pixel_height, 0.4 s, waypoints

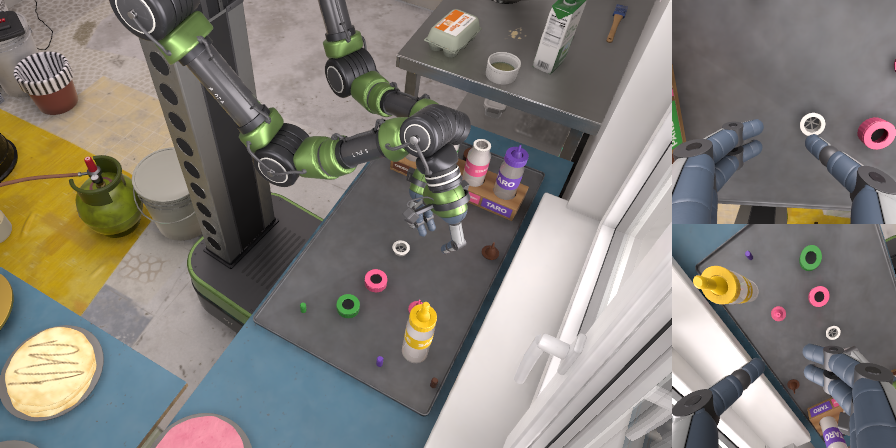R 188 879 640, 0 100 1, -55 -1 84, 38, tips 0 -28 145, 12 27 146, -12 27 146. L 188 1033 818, 0 100 1, -53 1 -85, 42, tips 0 30 145, 12 -29 147, -12 -29 147. Base. Camera 1137, -1 79 61, 100 1 0

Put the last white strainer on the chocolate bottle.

R431245261499499500500t500500500i500500500m500500500 L402233073499508500501t500500500i500499500m500500500 B500500500
